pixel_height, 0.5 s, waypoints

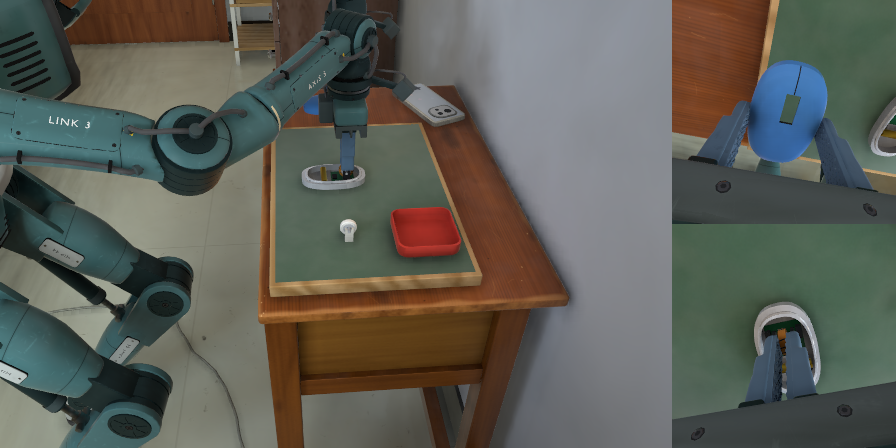R 19 512 809, 0 100 0, 8 0 -100, 6. L -4 478 959, -14 99 -1, 8 0 -100, 59. Base. Camera 570, 0 62 78, 100 0 0

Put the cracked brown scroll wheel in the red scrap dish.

R357149091500500500501 L332098092500500500488 B500500500
